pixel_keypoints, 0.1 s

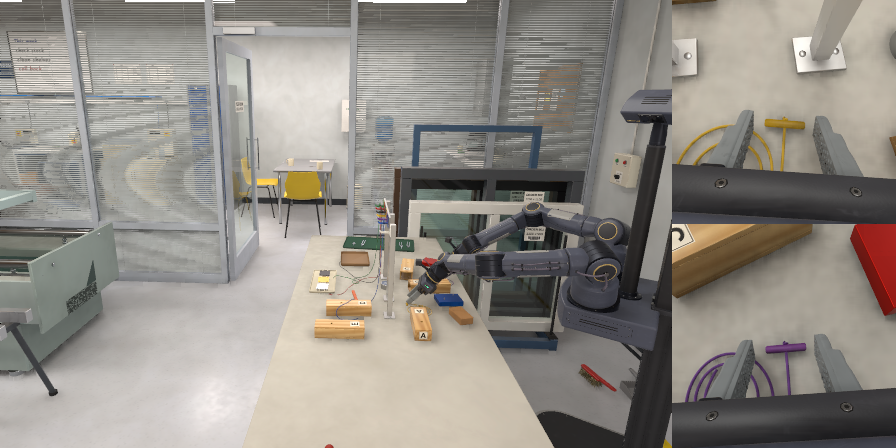R 500 229 2176, -54 60 59, 60 -21 77, 53. L 311 310 1881, -63 69 35, 24 -27 94, 53. Base. Camera 1637, 1 -96 -27

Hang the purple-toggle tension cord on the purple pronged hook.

R616551504596575503602569503 L591585503571607503570618503 B500500500
